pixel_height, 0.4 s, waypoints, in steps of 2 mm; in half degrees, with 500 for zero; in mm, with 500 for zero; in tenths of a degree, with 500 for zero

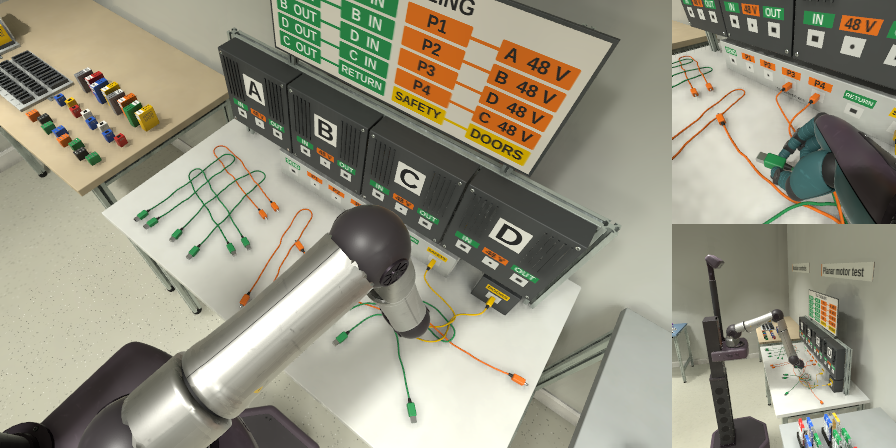R 71 892 430, -55 81 18, 29 -1 96, 1, tips 17 38 123, 15 63 125, 6 45 63, -10 43 56, -22 42 51. Base. Camera 1760, 2 83 56, 100 -3 0

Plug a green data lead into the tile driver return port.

R360278436500543499499t501522490i504477491m500500500r500500500l500500500
